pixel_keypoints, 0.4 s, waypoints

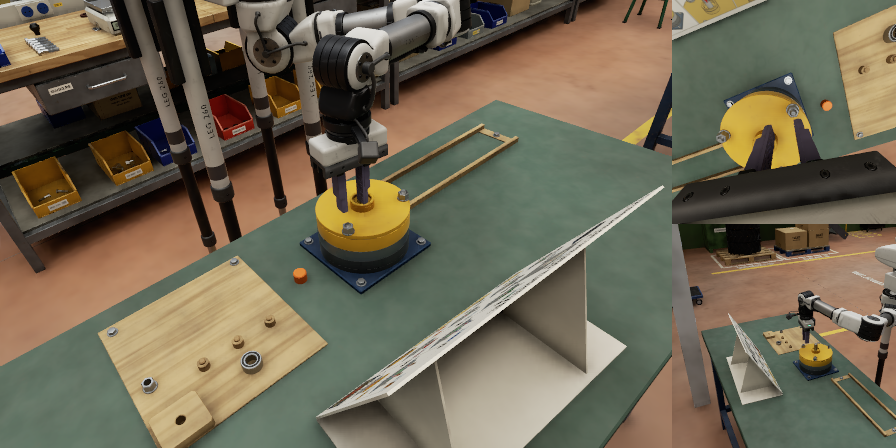R 27 -40 748, 8 77 63, -85 38 -36, 28. Base. Camera 591, -8 -77 -63

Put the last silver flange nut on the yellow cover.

R430439432453522447434550428 B500500500
